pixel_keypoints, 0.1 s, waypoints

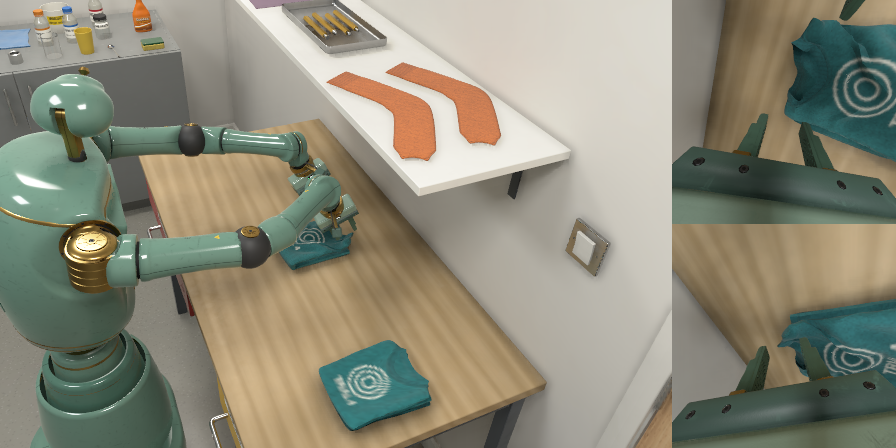R 25 18 1676, 28 49 83, -88 48 1, 44. L -37 -69 1784, 42 70 58, -81 57 -10, 44. Base. Camera 1142, 3 -78 -62

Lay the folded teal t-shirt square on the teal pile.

R495472494516498495496513493 L468413496475468495493451496 B500500500
